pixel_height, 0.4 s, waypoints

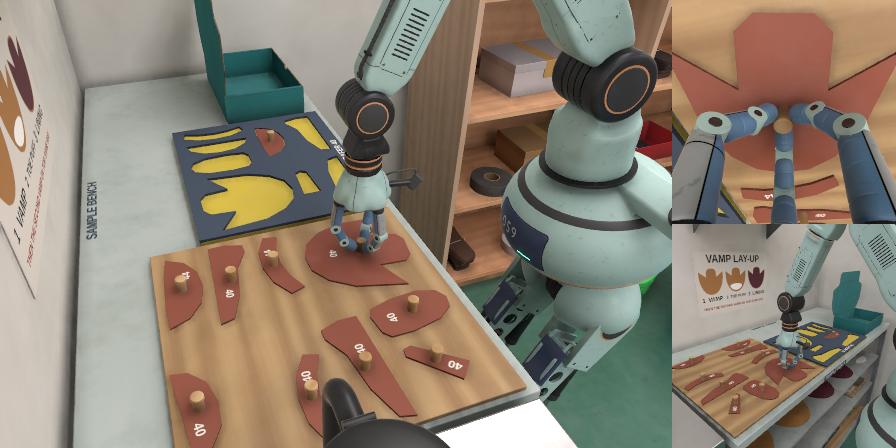R 41 589 756, 0 100 0, -34 0 -94, 14, tips 0 -16 146, 12 7 146, -13 7 146. Base. Camera 621, 0 59 81, 100 1 0

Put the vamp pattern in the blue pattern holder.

R360241032500501500486t500517492i480488488m520488487 B500500500
